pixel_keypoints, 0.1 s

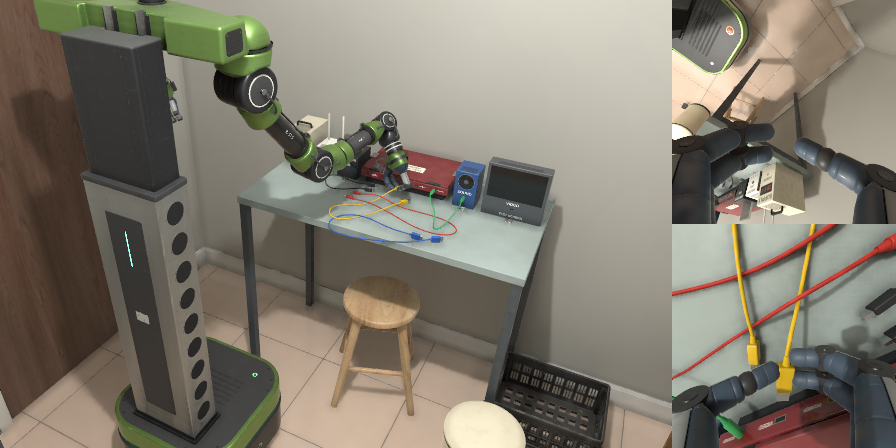R 213 -115 2005, 7 85 53, -56 -40 72, 8, tips 0 -12 127, 12 13 129, -12 13 130. L -568 -378 2078, 28 78 56, -20 -53 83, 18, tips 0 18 129, 12 -17 130, -12 -17 130. Base. Camera 1003, 2 -85 -53

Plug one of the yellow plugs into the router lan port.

R557398499559447501556443497t500508496i500495497m500494497 L328298500t500500500i500500500m500500500 B500500500
